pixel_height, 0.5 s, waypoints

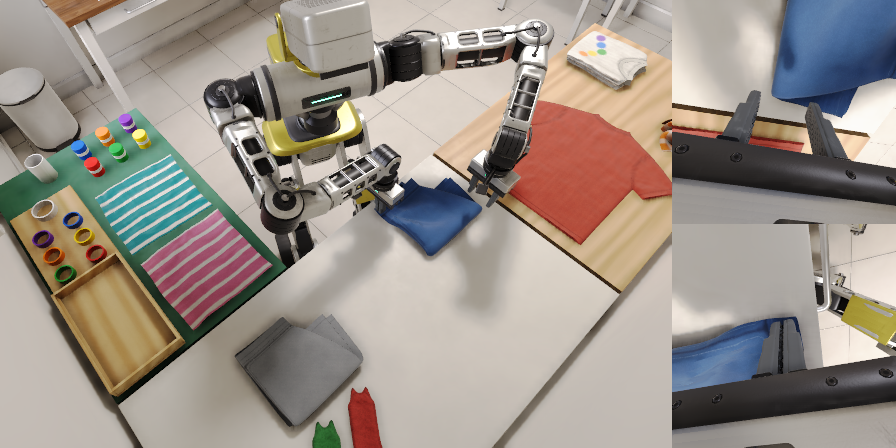R 90 1044 673, 0 100 0, -68 0 74, 2. L 344 960 652, -4 100 4, -67 -5 74, 50. Base. Camera 1061, -3 86 51, 100 3 0

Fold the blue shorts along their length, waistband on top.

R382201050501501500513 L480195095498500507496 B500500500
